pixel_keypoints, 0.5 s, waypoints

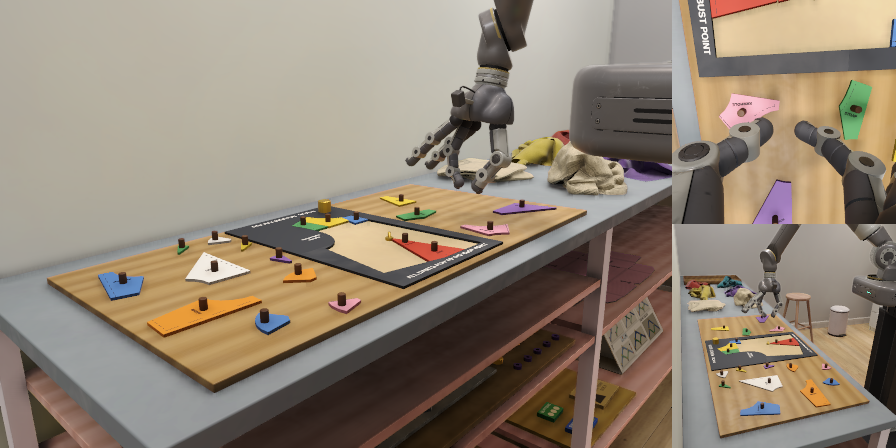R 253 -86 1088, -19 97 16, -64 -24 73, 21, tips 0 -23 175, 30 125 157, 0 21 178, -30 124 157. Base. Camera 315, -3 -96 -26

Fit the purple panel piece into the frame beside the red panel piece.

R688348588689435602676431600t500501500i500499501m500499500r500501500 B500500500
